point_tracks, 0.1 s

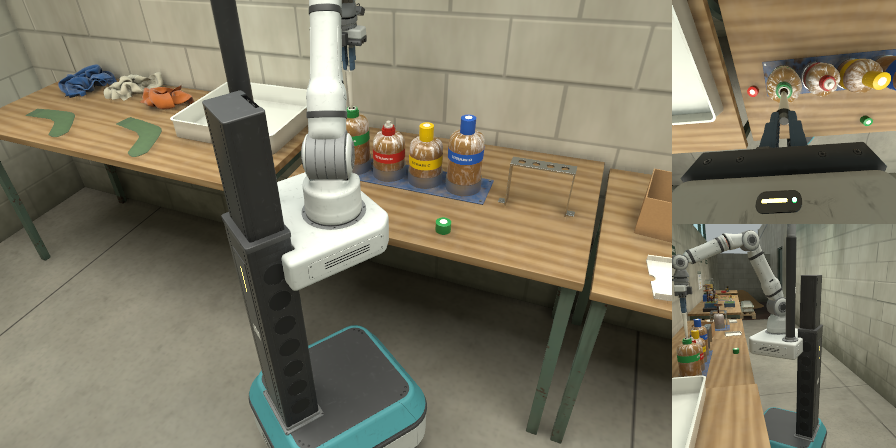R 41 -502 1651, 8 79 60, 89 21 -40, 12. Base. Camera 966, -8 -80 -60
0: (345.5, 26.0, 1.578)
1: (343.4, 64.2, 1.657)
2: (352.7, 65.1, 1.644)
base: (0.000, 0.000, 0.000)

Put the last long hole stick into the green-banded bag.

0: (346.4, 39.9, 1.604)
1: (346.0, 77.1, 1.680)
2: (351.8, 77.7, 1.672)
